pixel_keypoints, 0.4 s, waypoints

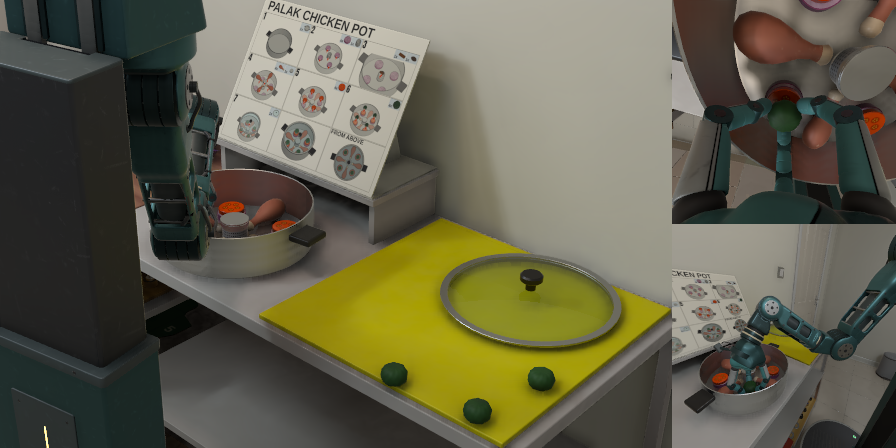R -291 -12 2037, -1 89 45, 63 36 -69, 35, tips 0 -25 152, 23 13 152, -22 13 152. Base. Camera 978, 1 -89 -46

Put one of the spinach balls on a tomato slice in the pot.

R343411502341490501354504503t500499500i501500500m499500500
